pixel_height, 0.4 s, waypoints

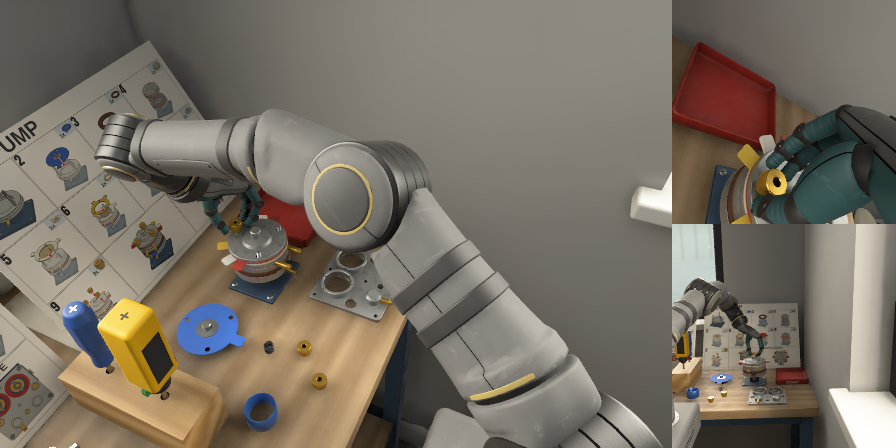R -168 531 562, 0 100 -1, 82 1 58, 21, tips 12 23 105, 20 56 106, 5 56 105. Base. Camera 638, -2 69 72, 100 3 0

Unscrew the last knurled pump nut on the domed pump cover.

R234222108500500500479t501515496i499489498m500492498
